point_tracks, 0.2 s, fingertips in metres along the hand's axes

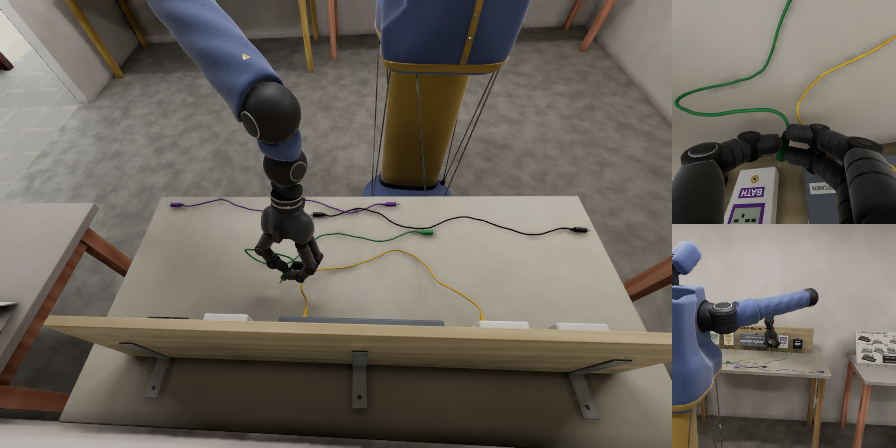R -107 108 694, -7 81 59, 95 24 -22, 3, tips 0 -14 159, 15 11 160, -15 12 161. Camera 1570, -6 -56 -83
0: (286.6, 228.3, 0.623)
1: (283.4, 269.1, 0.696)
2: (292.6, 271.9, 0.691)
3 thumb: (0.000, -0.014, 0.159)
4 index: (0.015, 0.011, 0.160)
5 middle: (-0.015, 0.012, 0.161)

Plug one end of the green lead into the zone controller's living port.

0: (307.8, 235.8, 0.606)
1: (304.3, 274.3, 0.685)
2: (313.0, 275.8, 0.683)
3 thumb: (0.000, 0.003, 0.148)
4 index: (0.015, -0.002, 0.152)
5 middle: (-0.015, -0.005, 0.152)
